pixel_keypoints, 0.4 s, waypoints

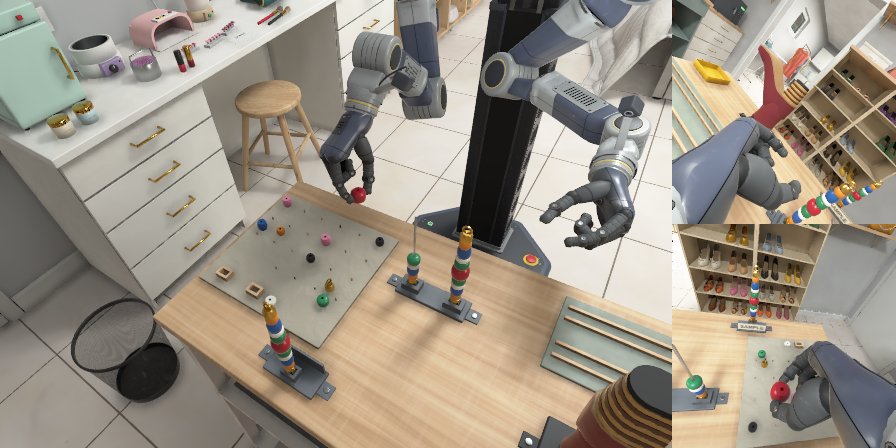R 38 -57 762, 28 86 42, -85 43 -31, 12, tips 14 28 124, 15 65 126, 6 45 65, -10 42 57, -22 41 52. L 330 7 624, -91 41 -4, -32 -65 68, 21, tips 16 -21 125, 15 -72 125, 7 -44 74, -10 -40 66, -22 -39 60. Base. Camera 652, -9 -70 -71

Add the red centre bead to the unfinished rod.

R558347308581458321570466324t501508498i501492498m500500500r500500500l500500500 L795455500713491502734522497t500501500i500500500m500500500r500500500l500500500 B500500500
